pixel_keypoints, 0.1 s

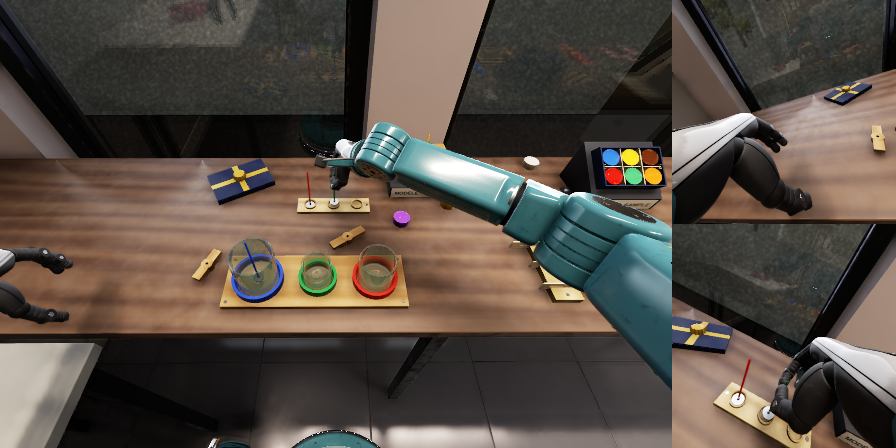R -7 -95 670, -34 52 78, 1 -83 56, 0, tips 18 37 106, 20 51 108, 7 44 67. L -426 100 471, 26 40 88, 41 77 -48, 73, tips 15 -3 124, 21 -91 126, 4 -91 125. Base. Head 0 51. Camera 1393, 0 -63 -78

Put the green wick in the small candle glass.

R518354460496426463496412469t501501500i500499499m500501500 L130563500224639497225556502t500500500i500501499m500500500 B500500500
